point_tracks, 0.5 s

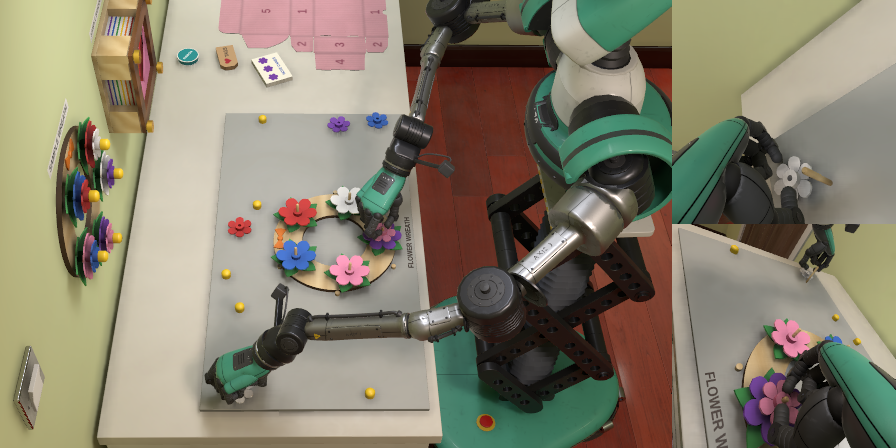R 95 16 1864, 1 70 72, -67 53 -52, 5, tips 17 32 107, 18 60 108, 7 44 68, -10 41 60, -21 41 55. L -178 299 1650, -2 64 77, 99 -7 9, 16, tips 17 -25 107, 17 -69 108, 6 -43 74, -10 -40 66, -21 -39 60. Base. Camera 1491, 2 -64 -77
0: (382.8, 188.8, 1.778)
1: (384.9, 227.7, 1.870)
2: (377.1, 234.3, 1.857)
3: (0.017, 0.032, 0.107)
4: (0.018, 0.060, 0.108)
5: (0.007, 0.044, 0.068)
6: (-0.010, 0.041, 0.060)
7: (-0.021, 0.041, 0.055)
10: (233.6, 351.6, 1.558)
11: (247.7, 385.7, 1.652)
12: (227.8, 387.3, 1.648)
13: (0.017, -0.025, 0.107)
14: (0.017, -0.069, 0.108)
15: (0.006, -0.043, 0.074)
16: (-0.010, -0.040, 0.066)
17: (-0.021, -0.039, 0.060)
base: (0.000, 0.000, 0.000)

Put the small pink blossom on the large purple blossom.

0: (382.5, 191.1, 1.781)
1: (384.4, 230.0, 1.873)
2: (377.3, 236.2, 1.861)
3: (0.017, 0.032, 0.106)
4: (0.018, 0.058, 0.107)
5: (0.007, 0.043, 0.070)
6: (-0.010, 0.041, 0.062)
7: (-0.021, 0.039, 0.057)
10: (233.7, 351.6, 1.558)
11: (247.9, 385.7, 1.652)
12: (227.8, 387.4, 1.648)
13: (0.017, -0.025, 0.106)
14: (0.018, -0.069, 0.107)
15: (0.006, -0.044, 0.074)
17: (-0.022, -0.039, 0.059)
